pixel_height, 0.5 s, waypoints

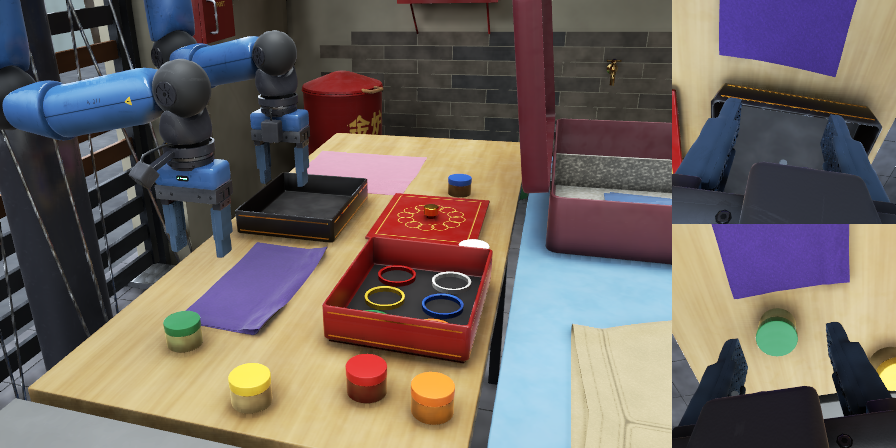R -209 383 844, -1 100 0, 95 1 -33, 63. L -110 383 1129, 0 100 0, -95 0 33, 63. Base. Camera 526, -1 39 92, 100 4 0

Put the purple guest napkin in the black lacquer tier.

R200243142 L274200113500444500500
